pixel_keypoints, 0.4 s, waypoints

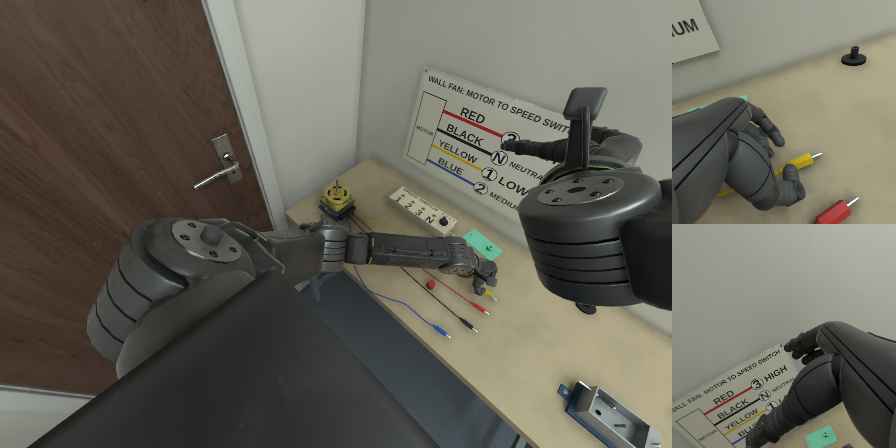R 263 -101 314, -1 -50 86, 99 -10 -5, 81, tips 13 -10 103, 18 89 104, 3 90 105, -11 90 102, -24 88 86. L 395 168 678, 33 83 45, -75 52 -41, 12, tips 14 -22 91, 15 -57 92, 5 -37 63, -8 -34 55, -18 -33 50. Camera 657, 0 -61 -79

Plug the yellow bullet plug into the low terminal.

R820425501 L644547511645602514650594509t500500500i500500500m500500500r500500500l500500500
